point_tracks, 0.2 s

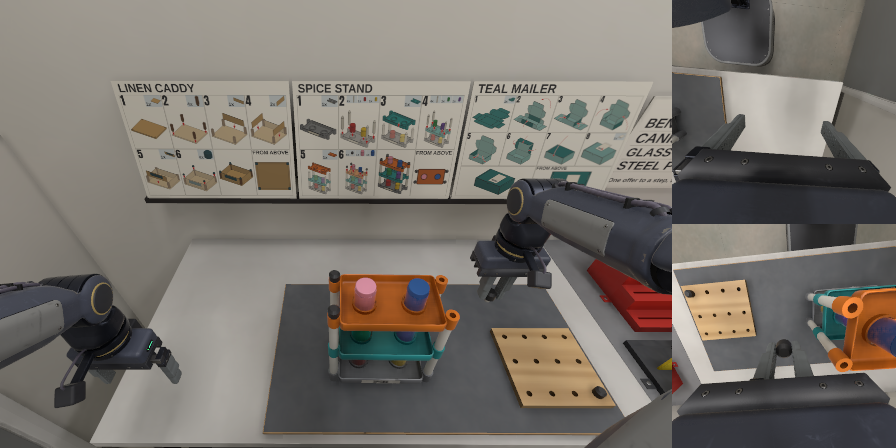R 306 134 616, 0 75 66, -100 0 0, 22. L -347 270 558, 0 75 66, -100 0 0, 110. Base. Head 0 41. Camera 788, 0 -75 -66
0: (512.8, 248.3, 0.537)
1: (500.5, 290.8, 0.616)
2: (479.4, 290.7, 0.616)
10: (108.7, 340.2, 0.479)
11: (104.1, 374.3, 0.558)
12: (176.9, 374.4, 0.558)
base: (0.000, 0.000, 0.000)
head: (0.001, 0.716)

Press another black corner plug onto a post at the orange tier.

0: (487.8, 230.4, 0.533)
1: (472.9, 275.5, 0.612)
2: (462.7, 275.5, 0.612)
head: (-0.002, 0.717)
